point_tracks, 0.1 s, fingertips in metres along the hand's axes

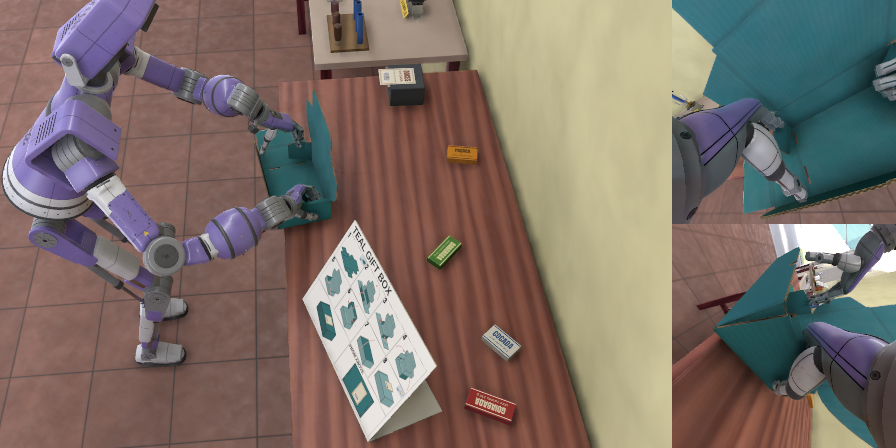R -63 -38 2033, 65 35 67, -13 -82 56, 29, tips 14 28 124, 21 74 125, 4 72 125, -12 68 122. L -160 -226 2119, -6 64 77, -93 25 -28, 96, tips 15 12 123, 21 -101 126, 3 -106 125, -13 -107 121. Base. Camera 2399, -2 -62 -79
0: (282.8, 193.3, 1.952)
1: (313.5, 216.7, 2.019)
2: (311.5, 202.5, 2.047)
3 thumb: (0.014, 0.028, 0.124)
4 index: (0.021, 0.074, 0.125)
5 middle: (0.004, 0.072, 0.125)
6 ring: (-0.012, 0.068, 0.122)
10: (280.5, 115.4, 2.027)
11: (261.7, 150.5, 2.103)
12: (299.2, 141.8, 2.135)
13 thumb: (0.015, 0.012, 0.123)
14 index: (0.021, -0.101, 0.126)
15 middle: (0.003, -0.106, 0.125)
16 ring: (-0.013, -0.107, 0.121)
base: (0.000, 0.000, 0.000)

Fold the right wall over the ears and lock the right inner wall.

0: (283.1, 193.4, 1.953)
1: (313.7, 216.7, 2.020)
2: (311.8, 202.9, 2.047)
3 thumb: (0.014, 0.030, 0.123)
4 index: (0.022, 0.074, 0.125)
5 middle: (0.004, 0.071, 0.125)
10: (280.9, 117.4, 2.034)
11: (260.4, 152.1, 2.106)
12: (297.7, 144.8, 2.142)
14 index: (0.021, -0.105, 0.124)
15 middle: (0.003, -0.107, 0.125)
